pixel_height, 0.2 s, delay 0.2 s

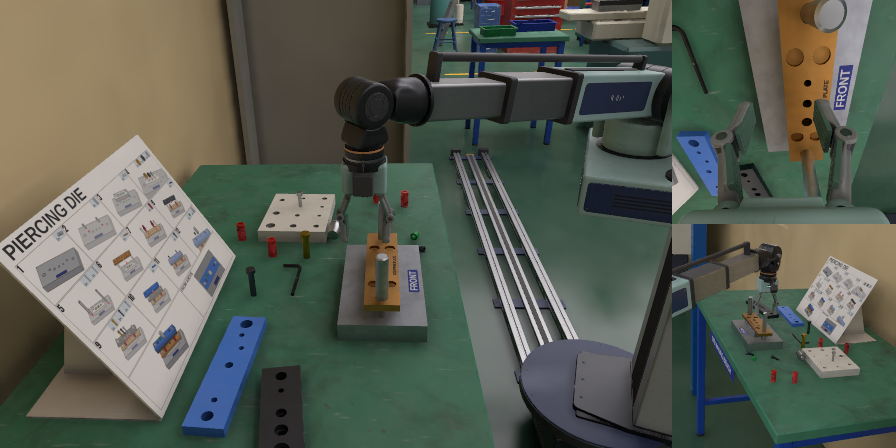R 33 440 801, 0 100 0, 99 0 -11, 58. Base. Camera 556, -2 46 89, 100 4 0

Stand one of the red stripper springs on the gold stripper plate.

R314219112500513500488
